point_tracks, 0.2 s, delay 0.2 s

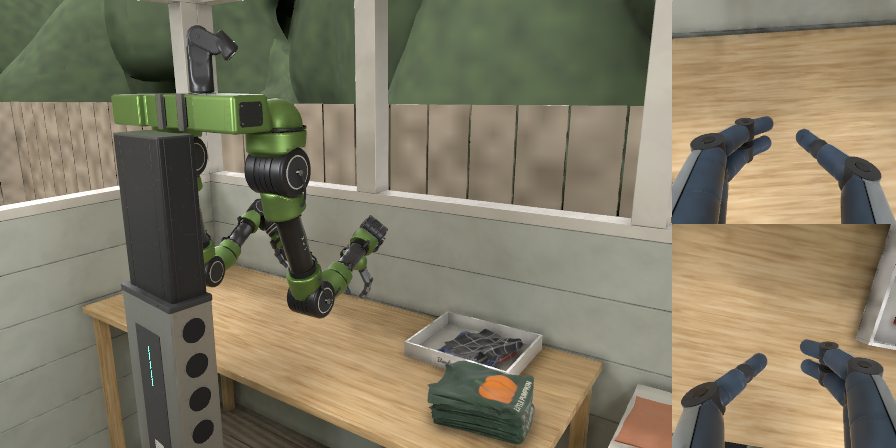R 64 223 1844, 7 93 37, 93 7 -37, 34, tips 0 -26 145, 12 25 147, -12 25 147. L -168 149 2089, 29 80 52, 69 20 -70, 24, tips 0 21 145, 12 -20 146, -12 -20 146. Base. Camera 1659, -2 -97 -25
0: (352.2, 257.5, 1.800)
1: (346.8, 289.3, 1.854)
2: (362.2, 291.2, 1.834)
3: (0.000, -0.026, 0.145)
4: (0.012, 0.025, 0.147)
5: (-0.012, 0.025, 0.147)
10: (279.1, 237.4, 2.026)
11: (293.8, 264.3, 2.073)
12: (286.4, 261.3, 2.104)
13: (0.000, 0.021, 0.145)
14: (0.012, -0.020, 0.146)
15: (-0.012, -0.020, 0.146)
base: (0.000, 0.000, 0.000)

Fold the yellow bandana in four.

0: (351.1, 257.1, 1.802)
1: (345.8, 288.9, 1.856)
2: (361.2, 290.8, 1.836)
3: (0.000, -0.026, 0.146)
4: (0.012, 0.026, 0.147)
10: (278.2, 237.5, 2.029)
11: (293.1, 264.3, 2.075)
12: (285.6, 261.4, 2.106)
base: (-0.006, 0.062, 0.040)
